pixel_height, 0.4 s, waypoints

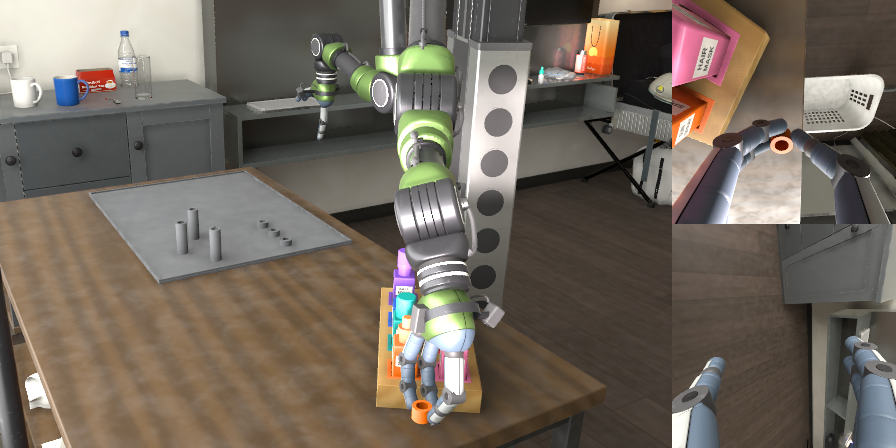R -66 495 2175, -33 77 54, -40 -63 66, 126, tips 0 -75 146, 12 74 147, -12 74 147. L 122 525 751, -11 99 -9, 38 -4 -92, 11, tips 0 16 145, 12 -5 146, -12 -19 146. Base. Camera 574, 1 36 93, 100 -2 0

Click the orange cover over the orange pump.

R310115079 L429335140504502496489t500498499i500500500m500504499 B500500500
